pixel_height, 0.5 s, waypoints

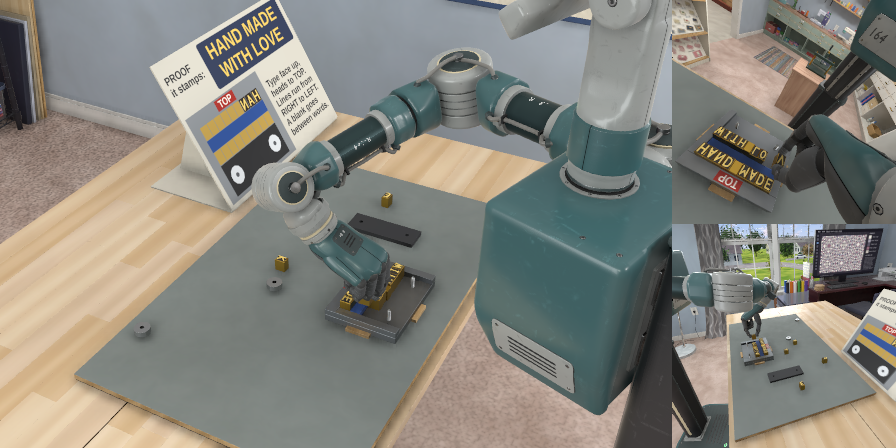R 43 809 966, 10 98 17, 90 -1 -44, 6, tips 15 31 124, 16 60 125, 7 45 64, -10 41 58, -22 41 52. Camera 885, 0 58 82, 100 0 0

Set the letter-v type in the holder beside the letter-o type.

R368294067499507499494t501506499i502493498m500500500r500500500l501499500
